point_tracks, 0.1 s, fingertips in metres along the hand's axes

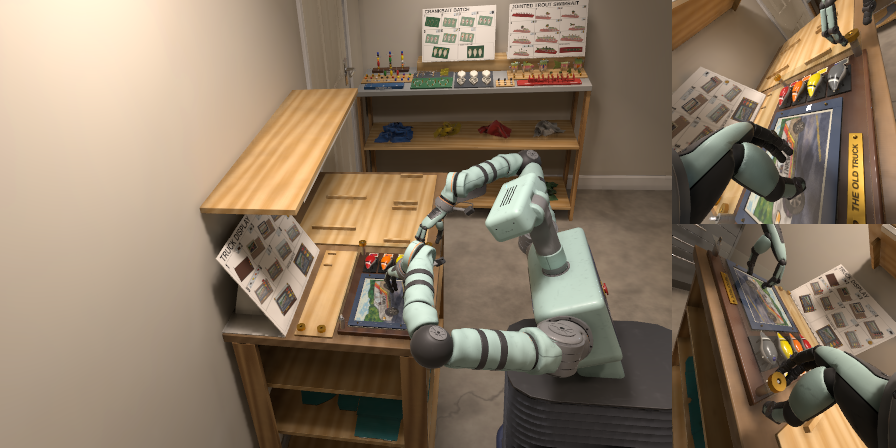R 301 58 1783, 9 85 53, -95 24 -22, 33, tips 13 19 104, 22 66 106, 5 63 106. L 178 193 1591, 10 84 53, 61 37 -70, 30, tips 13 -19 105, 21 -61 106, 6 -61 106. Base. Camera 1085, -10 -84 -53
0: (429.9, 208.8, 1.720)
1: (437.7, 239.2, 1.789)
2: (422.4, 243.4, 1.778)
3 thumb: (0.013, 0.019, 0.104)
4 index: (0.022, 0.066, 0.106)
5 middle: (0.005, 0.063, 0.106)
10: (396.5, 257.0, 1.526)
11: (404.4, 295.4, 1.573)
12: (392.0, 287.2, 1.608)
13 thumb: (0.013, -0.019, 0.105)
14 index: (0.021, -0.061, 0.106)
15 middle: (0.006, -0.061, 0.106)
base: (0.000, 0.000, 0.000)

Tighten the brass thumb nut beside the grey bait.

0: (423.4, 209.6, 1.723)
1: (430.8, 240.1, 1.792)
2: (416.8, 243.8, 1.782)
3 thumb: (0.013, 0.018, 0.104)
4 index: (0.020, 0.060, 0.105)
5 middle: (0.006, 0.059, 0.105)
10: (396.6, 259.8, 1.533)
11: (405.0, 298.5, 1.577)
12: (391.8, 289.9, 1.615)
13 thumb: (0.013, -0.015, 0.105)
14 index: (0.020, -0.061, 0.106)
15 middle: (0.005, -0.063, 0.106)
base: (0.000, 0.000, -0.001)
